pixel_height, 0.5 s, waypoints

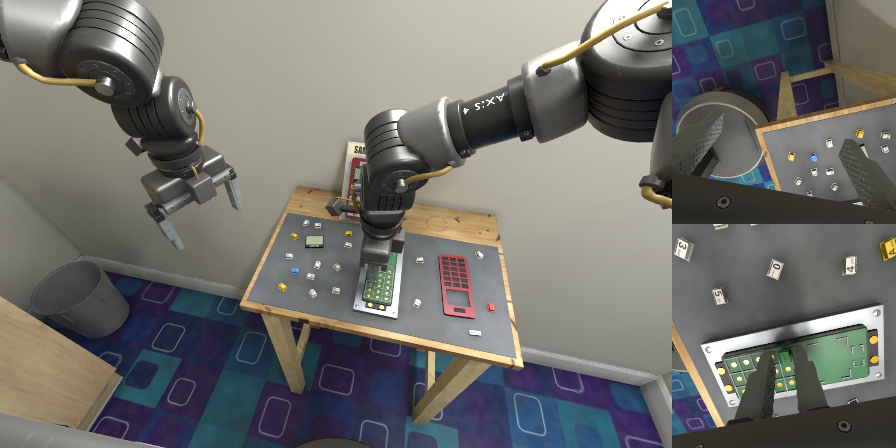R 74 502 345, 0 100 0, 22 0 98, 18. L -224 389 365, 0 100 0, 64 0 77, 110. Base. Camera 541, 0 73 68, 100 0 0

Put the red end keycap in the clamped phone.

R374265046500501500500 L207221152 B500500500
